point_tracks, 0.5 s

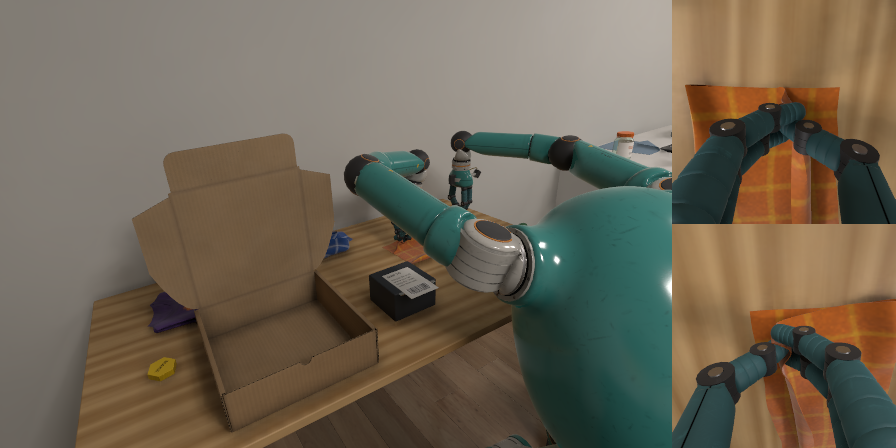R 426 -49 1324, 8 92 39, 47 32 -83, 0, tips 0 -3 145, 12 -2 146, -12 4 147. L 199 42 1173, -15 95 28, -46 -31 83, 0, tips 0 4 141, 12 8 141, -12 -1 145. Base. Camera 1362, -9 -92 -39
0: (459.5, 175.4, 1.276)
1: (455.8, 208.0, 1.332)
2: (460.0, 209.6, 1.315)
3: (0.000, -0.003, 0.145)
4: (0.012, -0.002, 0.146)
5: (-0.012, 0.004, 0.147)
10: (407.7, 198.9, 1.140)
11: (397.9, 235.6, 1.181)
12: (401.9, 237.8, 1.165)
13: (0.000, 0.004, 0.141)
14: (0.012, 0.008, 0.141)
15: (-0.012, -0.001, 0.145)
base: (0.000, 0.000, 0.000)

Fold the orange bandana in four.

0: (456.4, 180.6, 1.295)
1: (452.8, 212.5, 1.351)
2: (456.9, 214.2, 1.334)
3: (0.000, 0.023, 0.127)
4: (0.012, -0.021, 0.134)
5: (-0.012, -0.020, 0.134)
10: (405.3, 203.7, 1.157)
11: (395.8, 239.6, 1.199)
12: (399.6, 241.9, 1.182)
13: (0.000, -0.014, 0.130)
14: (0.012, 0.017, 0.135)
15: (-0.012, 0.018, 0.134)
